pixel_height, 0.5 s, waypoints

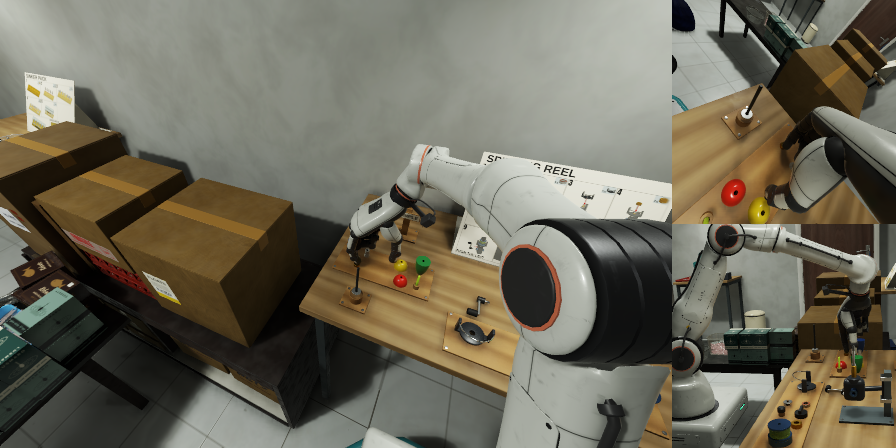R 108 565 506, 17 99 -1, -98 17 10, 48, tips 21 19 177, 21 114 178, 9 61 105, -14 57 94, -30 55 85. Camera 607, 0 66 75, 100 0 0

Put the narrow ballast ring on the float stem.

R382262041500500500501t500500500i500500500m500500500r500500500l500500500
